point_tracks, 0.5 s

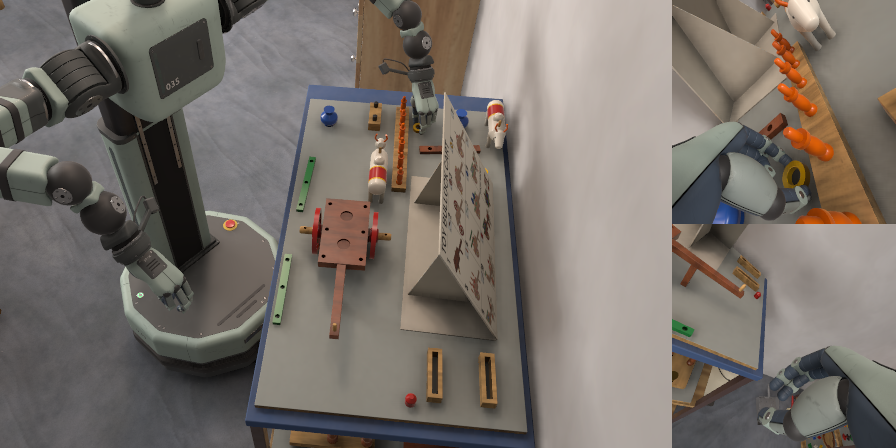R -279 132 1150, 5 67 74, 80 42 -43, 18, tips 13 24 105, 19 55 106, 5 54 106, -9 33 55. L 210 -251 1670, -2 62 78, -29 -75 59, 14, tips 13 -22 104, 13 -61 106, 5 -37 61, -8 -34 55. Base. Camera 1171, 2 -62 -78
0: (158.6, 255.3, 1.061)
1: (168.1, 293.4, 1.158)
2: (183.2, 303.4, 1.142)
3: (0.013, 0.024, 0.105)
4: (0.019, 0.055, 0.106)
5: (0.005, 0.054, 0.106)
6: (-0.009, 0.033, 0.055)
10: (423.5, 87.3, 1.576)
11: (415.3, 119.8, 1.680)
12: (420.2, 128.8, 1.660)
13: (0.013, -0.022, 0.104)
14: (0.013, -0.061, 0.106)
15: (0.005, -0.037, 0.061)
16: (-0.008, -0.034, 0.055)
base: (0.000, 0.000, 0.000)

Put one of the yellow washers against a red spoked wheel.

0: (158.8, 255.0, 1.061)
1: (168.3, 293.1, 1.158)
2: (183.6, 303.2, 1.142)
5: (0.004, 0.053, 0.106)
6: (-0.009, 0.033, 0.056)
10: (424.0, 86.1, 1.554)
11: (416.6, 120.8, 1.655)
12: (419.4, 126.1, 1.643)
13: (0.013, -0.027, 0.104)
14: (0.014, -0.054, 0.105)
15: (0.005, -0.037, 0.058)
16: (-0.008, -0.035, 0.051)
